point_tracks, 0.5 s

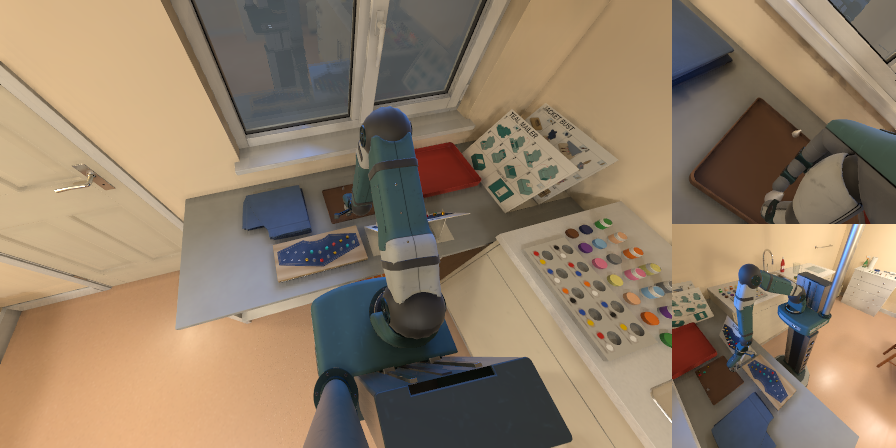R 53 -57 1020, 0 50 86, -17 -85 50, 2, tips 15 34 124, 16 60 125, 7 44 68. Base. Camera 933, 0 -51 -86
0: (348.0, 194.3, 0.917)
1: (347.2, 212.5, 1.015)
2: (346.3, 208.5, 1.026)
3: (0.015, 0.034, 0.124)
4: (0.016, 0.060, 0.125)
5: (0.007, 0.044, 0.068)
base: (0.000, 0.000, 0.000)

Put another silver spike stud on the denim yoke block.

0: (325.4, 212.9, 0.872)
1: (327.4, 229.7, 0.971)
2: (325.7, 226.0, 0.980)
3: (0.015, 0.037, 0.123)
4: (0.016, 0.057, 0.124)
